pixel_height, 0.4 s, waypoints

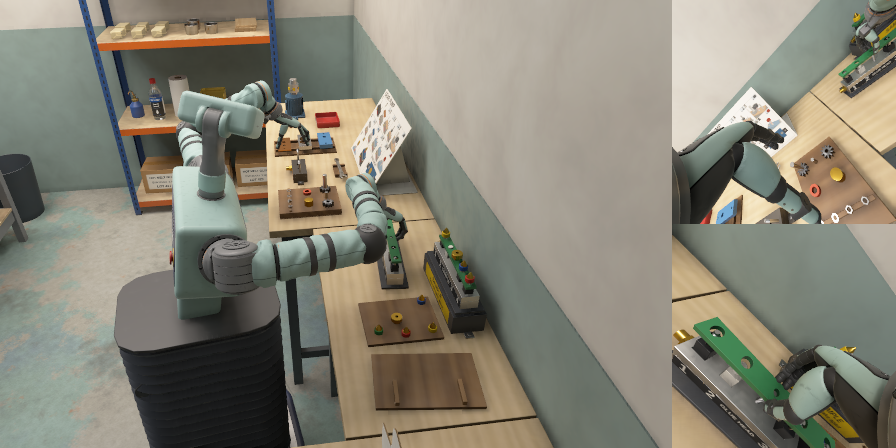R 156 904 1297, 0 100 0, 100 0 4, 23, tips 13 20 104, 18 55 105, 4 56 105. L -155 737 1595, 0 100 0, -96 0 -28, 81, tips 13 10 103, 18 -89 104, 3 -90 105. Base. Camera 1002, -1 55 83, 100 1 0

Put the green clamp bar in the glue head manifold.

R391236094500500500485t502521493i499488496m500492497 L292143265500500500500 B500500500
